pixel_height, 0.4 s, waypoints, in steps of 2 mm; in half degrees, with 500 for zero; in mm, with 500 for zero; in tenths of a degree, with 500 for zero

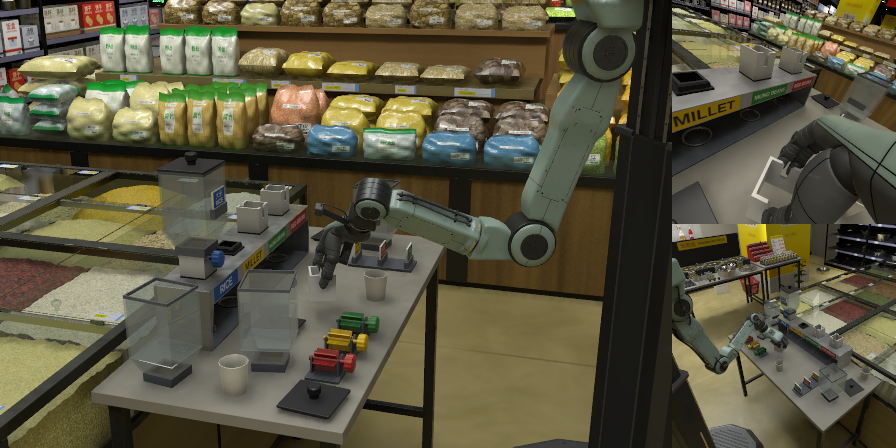R -36 697 1726, -33 94 -4, -10 0 100, 50, tips 20 20 149, 31 89 150, 9 89 150, -14 49 74. Base. Camera 1512, 0 32 95, 100 1 0

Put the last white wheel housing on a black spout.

R296247437500465501485t502527495i499486497m499486496r500501496 B500500500
